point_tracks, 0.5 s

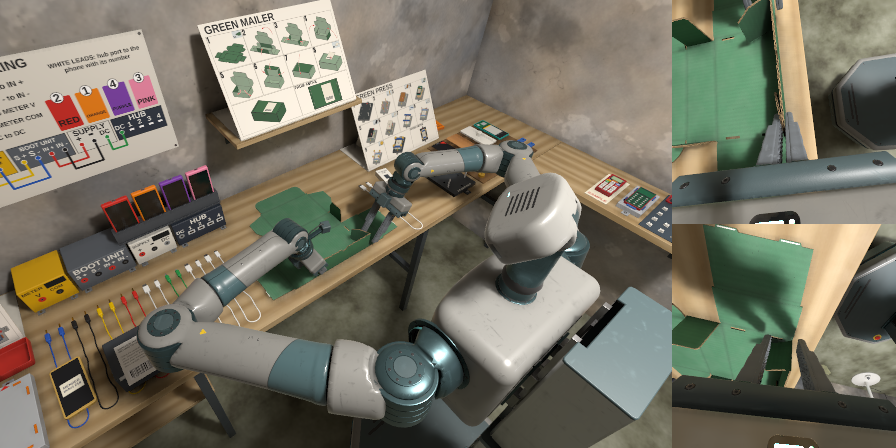R 113 32 1248, -40 78 49, 64 62 -46, 43. L -47 134 1148, 25 40 88, 63 62 -47, 6. Base. Camera 951, 2 -70 -71
0: (386.3, 203.4, 1.189)
1: (363.0, 226.8, 1.263)
2: (376.0, 238.8, 1.234)
10: (306.8, 254.1, 1.042)
11: (322.1, 270.1, 1.142)
12: (316.8, 264.4, 1.154)
base: (0.000, 0.000, 0.000)

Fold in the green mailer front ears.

0: (385.3, 188.1, 1.186)
1: (364.3, 215.3, 1.254)
2: (380.0, 223.5, 1.240)
10: (291.0, 259.4, 1.019)
11: (311.7, 279.4, 1.110)
12: (297.9, 265.9, 1.139)
